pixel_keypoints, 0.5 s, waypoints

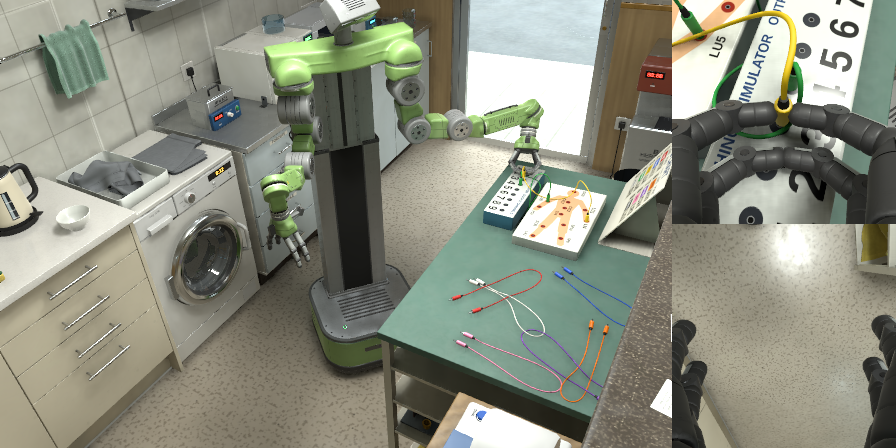R -157 93 1980, 12 80 59, 70 36 -62, 126, tips 18 -74 147, 18 74 147, -18 74 147, -18 -74 147. L 716 -186 2299, -14 99 -7, -95 -11 30, 6, tips 18 10 130, 18 -12 130, -18 -6 129, -18 6 130. Base. Camera 2111, -9 -81 -57

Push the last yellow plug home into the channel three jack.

R445497500t500500500i500500500m500500500r500500500 L693383494686429493691429494t500495497i500508496m500506497r500494497 B500500500
